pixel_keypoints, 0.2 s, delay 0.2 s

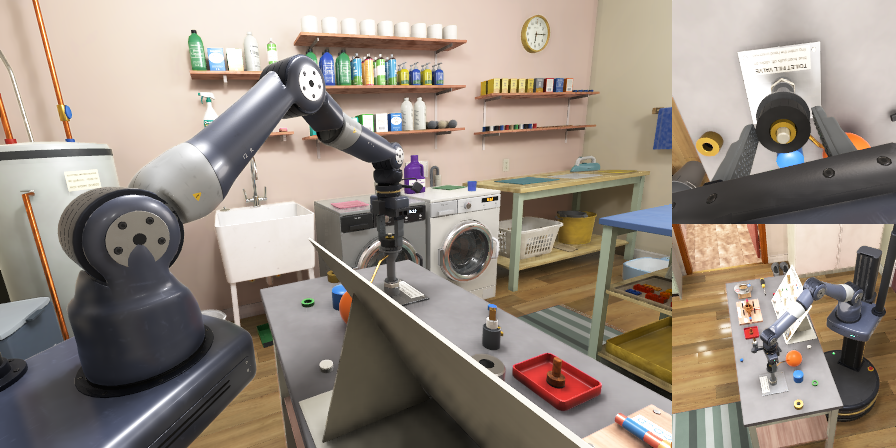R 149 42 881, 7 97 22, 50 16 -85, 61. Base. Camera 1216, -7 -97 -23

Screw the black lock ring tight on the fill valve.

R551458499548520480558524521
